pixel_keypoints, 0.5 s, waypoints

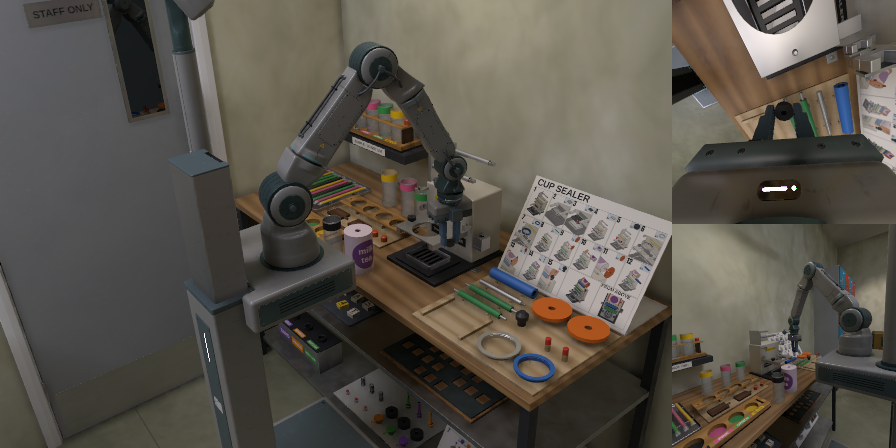R 317 44 1770, 7 89 45, 95 -20 24, 26. Base. Camera 1785, -7 -89 -46

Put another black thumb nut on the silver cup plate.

R604440539599500537608494540 B500500500
